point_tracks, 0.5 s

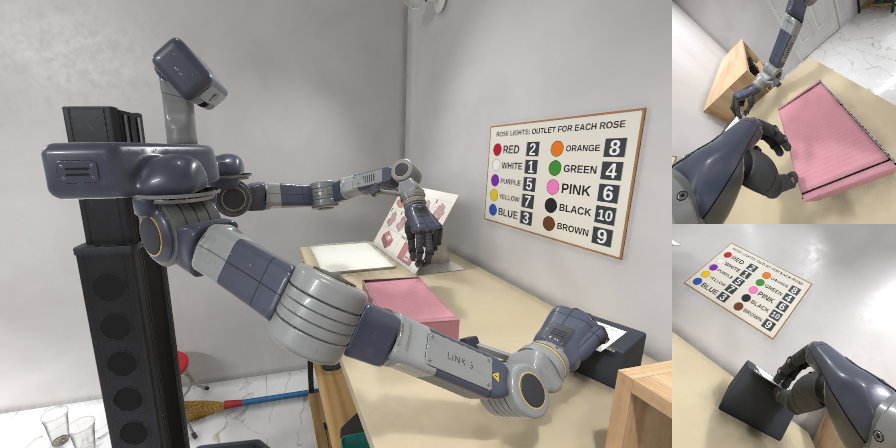R 431 204 604, 73 39 56, 41 -91 9, 1, tips 15 38 123, 23 53 125, 7 54 125, -10 40 60, -21 39 55. L 206 89 859, 2 98 20, -19 -20 96, 31, tips 15 -24 125, 24 -70 125, 6 -70 125, -10 -40 66, -22 -39 60. Base. Camera 414, -2 -98 -21
0: (551.1, 322.2, 0.537)
1: (574.2, 342.7, 0.603)
2: (578.2, 331.7, 0.605)
3: (0.015, 0.038, 0.123)
4: (0.023, 0.053, 0.125)
5: (0.007, 0.054, 0.125)
6: (-0.010, 0.040, 0.060)
7: (-0.021, 0.039, 0.055)
10: (417.4, 211.3, 0.835)
11: (412.1, 255.0, 0.884)
12: (420.6, 260.9, 0.835)
13: (0.015, -0.024, 0.125)
14: (0.024, -0.070, 0.125)
15: (0.006, -0.070, 0.125)
16: (-0.010, -0.040, 0.066)
17: (-0.022, -0.039, 0.060)
base: (0.000, 0.000, 0.000)

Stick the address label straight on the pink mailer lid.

0: (550.4, 308.5, 0.528)
1: (573.9, 330.9, 0.595)
2: (577.8, 320.3, 0.597)
3: (0.016, 0.044, 0.122)
4: (0.023, 0.049, 0.124)
5: (0.006, 0.051, 0.123)
6: (-0.010, 0.042, 0.057)
7: (-0.021, 0.040, 0.052)
10: (417.5, 211.3, 0.835)
11: (412.1, 255.0, 0.884)
12: (420.7, 261.0, 0.834)
13: (0.015, -0.023, 0.125)
17: (-0.021, -0.039, 0.059)
